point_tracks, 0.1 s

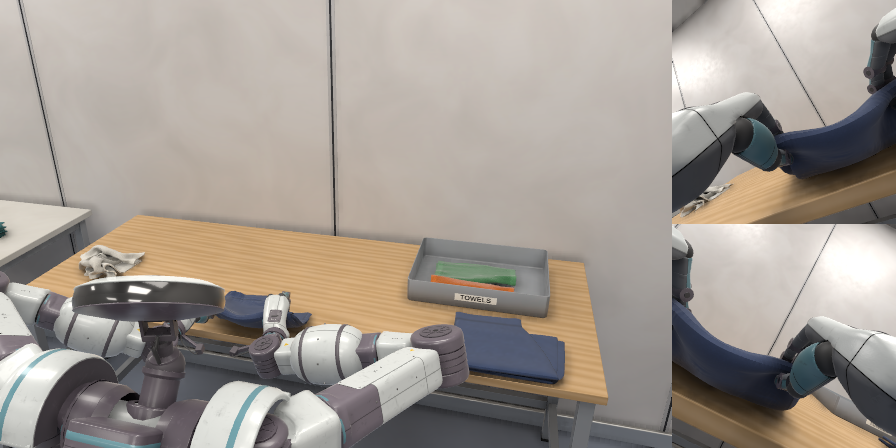R -163 259 1710, 7 18 98, 10 -98 17, 6, tips 23 45 153, 30 71 154, 6 72 154. L -366 246 1746, 29 18 94, -9 98 -16, 0, tips 21 -42 155, 30 -64 155, 6 -63 154. Base. Camera 1799, -2 -92 -40
0: (271.9, 310.1, 1.592)
1: (278.8, 315.9, 1.708)
2: (279.8, 307.0, 1.712)
3: (0.023, 0.045, 0.153)
4: (0.030, 0.071, 0.154)
5: (0.006, 0.072, 0.154)
10: (191.5, 303.4, 1.633)
11: (211.9, 308.9, 1.745)
12: (212.7, 302.0, 1.748)
13: (0.021, -0.042, 0.155)
14: (0.030, -0.064, 0.155)
15: (0.006, -0.063, 0.154)
base: (0.000, 0.000, 0.000)

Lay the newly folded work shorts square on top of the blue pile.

0: (273.1, 298.5, 1.593)
1: (279.6, 307.2, 1.706)
2: (280.6, 300.4, 1.711)
3: (0.024, 0.061, 0.147)
4: (0.030, 0.060, 0.150)
5: (0.006, 0.068, 0.152)
10: (192.6, 291.3, 1.634)
11: (212.2, 300.8, 1.743)
12: (213.3, 293.9, 1.748)
13: (0.024, -0.070, 0.146)
14: (0.029, -0.050, 0.149)
15: (0.007, -0.057, 0.151)
